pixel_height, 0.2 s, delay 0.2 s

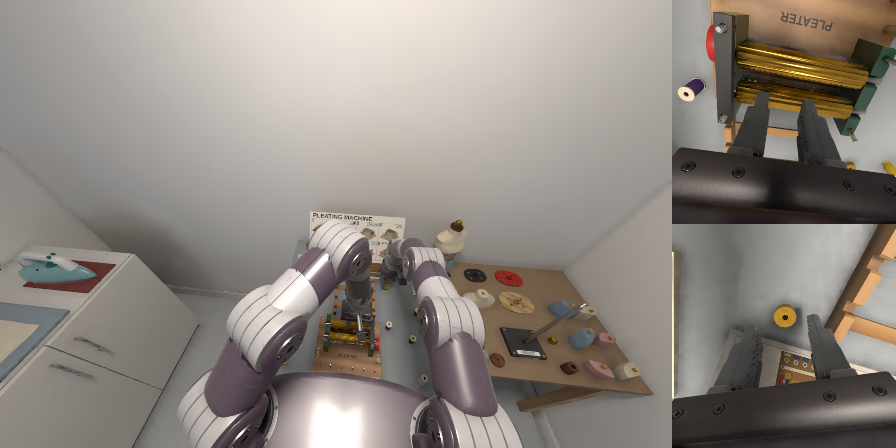R 226 862 535, 0 100 0, -91 0 -41, 46. L 64 792 323, 0 100 0, -99 0 11, 31. Base. Camera 920, 0 69 72, 100 0 0

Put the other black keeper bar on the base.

R387280056501500500500 L323313142500502501505 B500500500
